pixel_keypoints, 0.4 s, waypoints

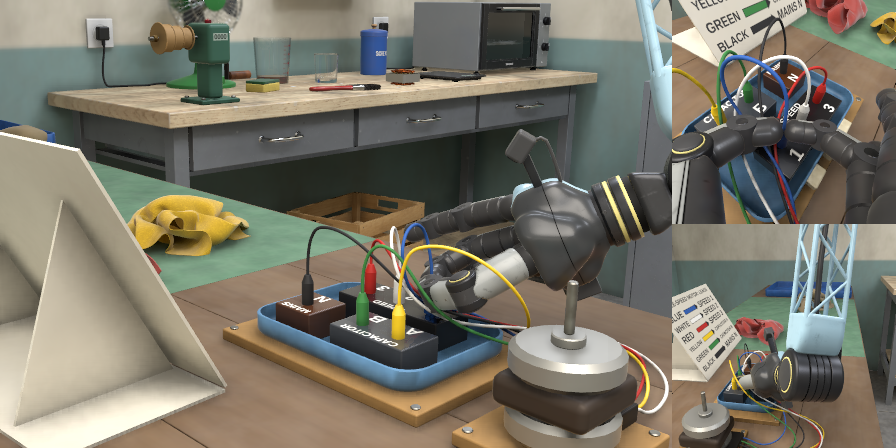R 83 60 823, -88 37 29, 19 -28 94, 0, tips 0 -13 156, 30 99 175, 0 10 159, -30 105 172. Base. Camera 333, 1 -97 -25

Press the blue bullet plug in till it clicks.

R705524501586598501587588501t500503497i500510494m500491493r500507495 B500500500
